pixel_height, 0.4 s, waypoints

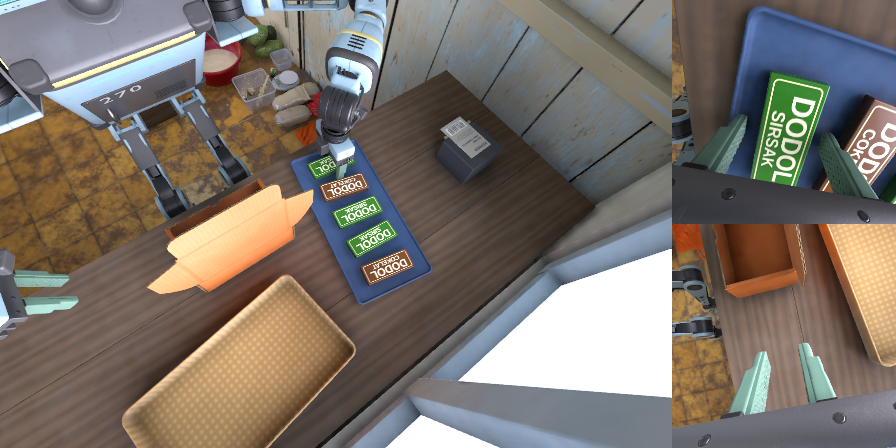R -381 526 108, 30 93 22, 58 0 -81, 30. L 39 746 506, 0 100 0, 48 0 -88, 74. Base. Camera 764, 6 91 40, 100 -7 0

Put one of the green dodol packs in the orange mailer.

R060291237 L331162017500500500471 B500500500
